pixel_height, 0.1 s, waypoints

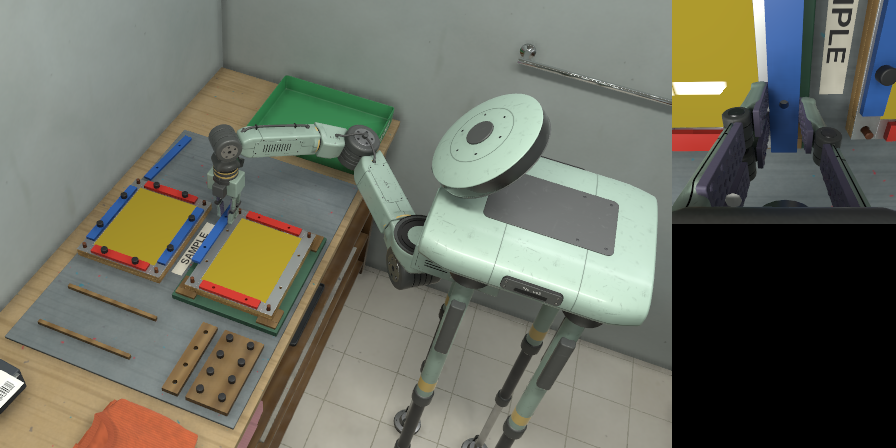R -165 1354 1307, 0 100 1, -93 -1 36, 23. Base. Camera 1457, 7 72 69, 100 -10 0

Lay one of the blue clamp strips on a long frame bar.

R227217093499503500491 B500500500
